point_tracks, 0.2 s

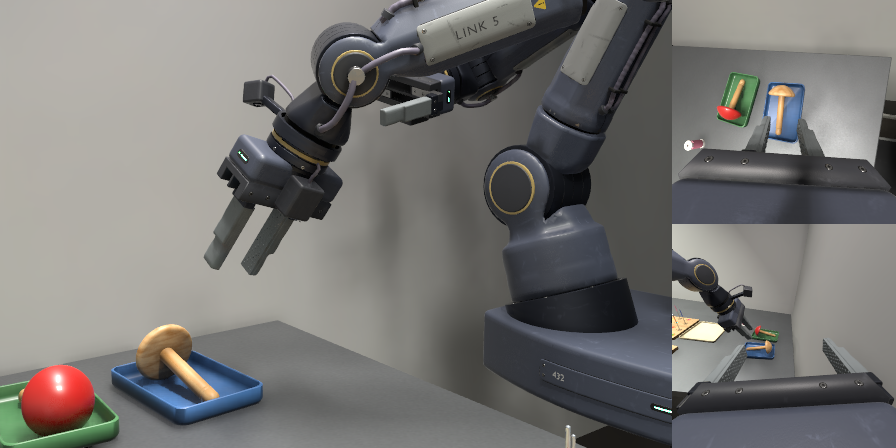R 29 -153 1027, -78 30 -54, -62 -34 71, 110. L -101 34 803, -51 81 30, 68 17 72, 38. Camera 307, 0 -99 -16
0: (425.1, 84.3, 1.092)
1: (391.3, 115.9, 0.981)
2: (326.5, 92.2, 1.073)
10: (293.5, 156.9, 0.768)
11: (256.1, 260.4, 0.824)
12: (211.7, 252.6, 0.782)

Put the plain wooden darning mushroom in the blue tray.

0: (425.0, 84.4, 1.092)
1: (391.1, 116.0, 0.981)
2: (326.4, 92.2, 1.073)
10: (300.5, 145.3, 0.766)
11: (263.1, 249.9, 0.822)
12: (218.8, 241.6, 0.781)
